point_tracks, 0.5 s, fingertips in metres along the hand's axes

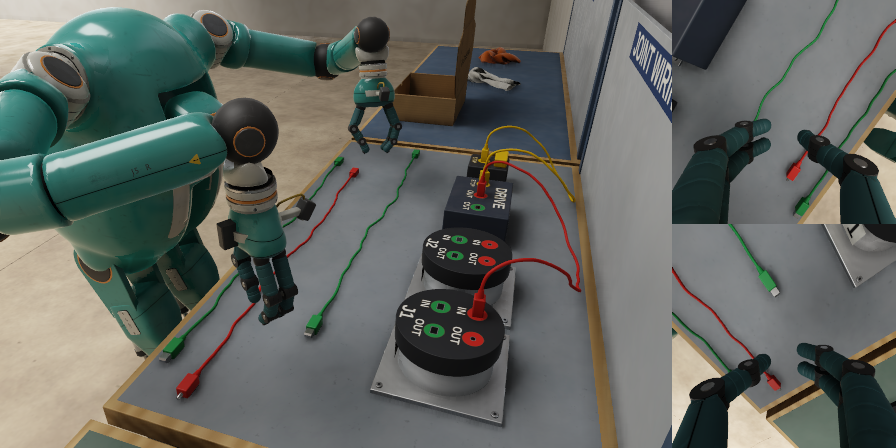R -96 102 682, 1 86 50, 61 39 -69, 28, tips 0 -23 145, 12 22 147, -12 22 147. L 89 -177 1164, 6 95 31, -98 11 -16, 28, tips 0 24 146, 12 -22 147, -12 -22 146. Base. Camera 539, -1 -87 -49
0: (253.6, 221.4, 0.622)
1: (252.5, 291.4, 0.698)
2: (271.4, 309.5, 0.665)
3 thumb: (0.000, -0.023, 0.145)
4 index: (0.012, 0.022, 0.147)
5 middle: (-0.012, 0.022, 0.147)
10: (372.8, 89.5, 1.127)
11: (364.2, 145.4, 1.160)
12: (385.1, 143.5, 1.168)
13 thumb: (0.000, 0.024, 0.146)
14 index: (0.012, -0.022, 0.147)
15 middle: (-0.012, -0.022, 0.146)
base: (0.000, 0.000, 0.000)

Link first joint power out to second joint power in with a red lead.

0: (210.2, 240.5, 0.626)
1: (195.9, 321.0, 0.677)
2: (226.2, 331.8, 0.659)
3 thumb: (0.000, -0.023, 0.146)
10: (360.2, 95.2, 1.157)
11: (350.5, 143.6, 1.229)
12: (370.6, 144.2, 1.223)
15 middle: (-0.012, -0.023, 0.146)
